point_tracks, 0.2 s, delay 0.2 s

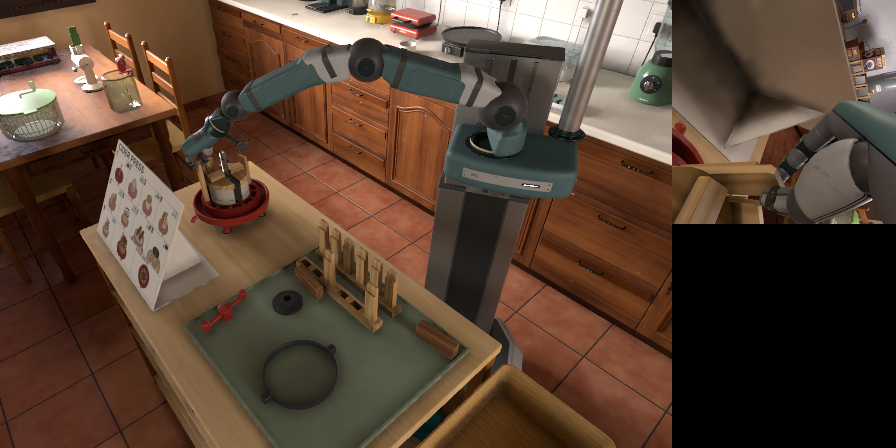R -395 -174 1324, -20 41 89, -90 28 -34, 0, tips 15 38 124, 16 57 125, 7 45 62. Base. Camera 1715, -2 -78 -63
0: (194.9, 138.4, 1.218)
1: (201.1, 161.6, 1.328)
2: (194.2, 163.2, 1.321)
3: (0.015, 0.038, 0.124)
4: (0.016, 0.057, 0.125)
5: (0.007, 0.045, 0.062)
base: (0.000, 0.000, 0.000)

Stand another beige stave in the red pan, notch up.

0: (194.8, 139.8, 1.220)
1: (201.0, 162.8, 1.330)
2: (194.0, 164.4, 1.323)
3: (0.016, 0.046, 0.122)
4: (0.017, 0.050, 0.123)
5: (0.007, 0.044, 0.063)
